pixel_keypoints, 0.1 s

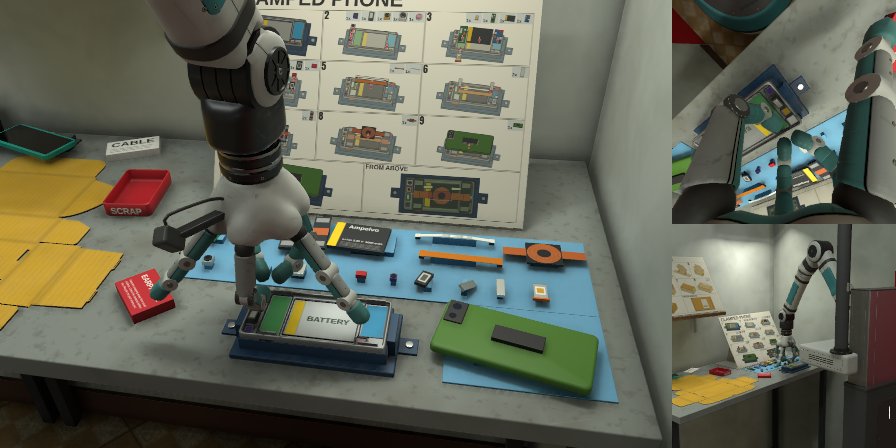R -75 70 675, 4 82 57, 20 -57 80, 18, tips 0 -17 132, 110 -36 132, 10 14 132, -9 14 132, -109 -35 133. Base. Camera 485, -4 -82 -57

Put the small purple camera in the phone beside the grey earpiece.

R422455501429608504438579498t500500501i503499496m500500500r500500500l497499498
